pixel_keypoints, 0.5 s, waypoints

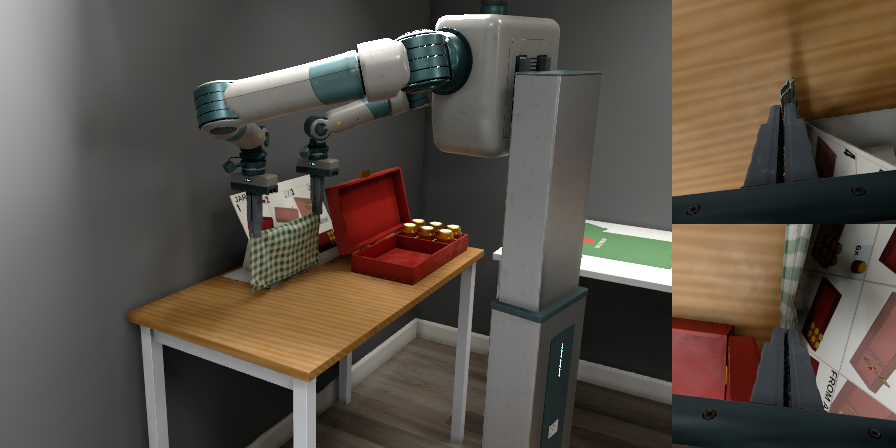R -59 -42 2031, -1 96 27, -84 -15 53, 2. L -222 24 1786, -1 97 26, -83 -15 53, 3. Base. Camera 700, 1 -96 -26

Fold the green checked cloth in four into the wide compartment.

R480421500482478501478478499 L418447500415510501423513499 B500500500
